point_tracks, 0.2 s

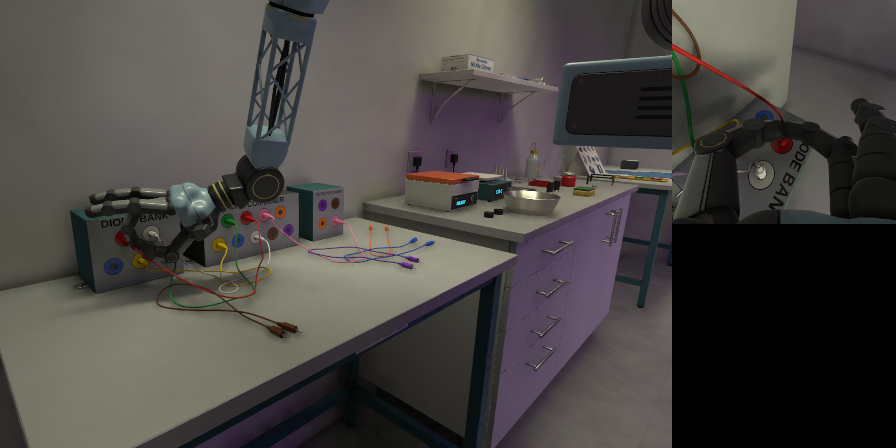R -394 37 777, -87 48 -15, -33 -77 -54, 0, tips 0 -11 158, 30 96 176, 0 6 160, -30 95 177. Camera 330, 2 -97 -24
0: (187.7, 212.6, 0.795)
1: (133.5, 245.8, 0.783)
2: (127.2, 238.1, 0.772)
3: (0.000, -0.011, 0.158)
4: (0.030, 0.096, 0.176)
5: (0.000, 0.006, 0.160)
6: (-0.030, 0.095, 0.177)

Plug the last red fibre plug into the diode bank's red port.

0: (185.5, 210.1, 0.805)
1: (132.0, 242.7, 0.794)
2: (125.7, 235.0, 0.783)
3: (0.000, 0.011, 0.142)
4: (0.030, 0.094, 0.176)
5: (0.000, -0.028, 0.132)
